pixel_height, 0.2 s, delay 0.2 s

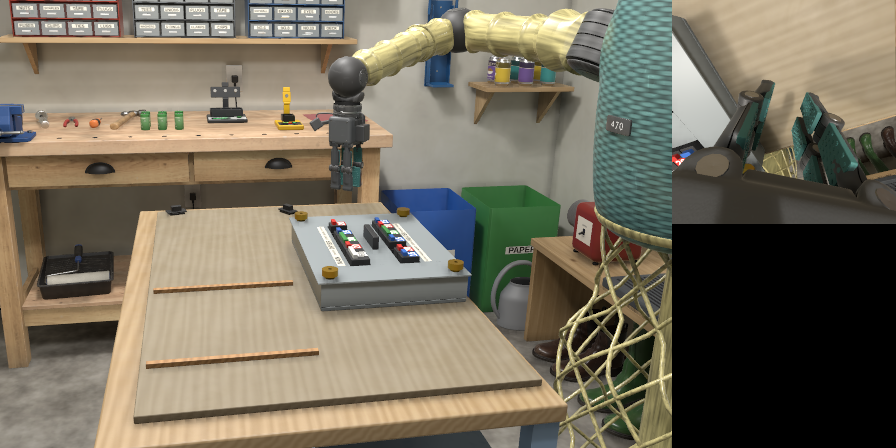R 31 406 1586, 1 100 -1, 45 1 89, 32. Base. Camera 528, 1 31 95, 100 -2 0

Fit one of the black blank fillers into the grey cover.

R305171121501521501500 B500500500
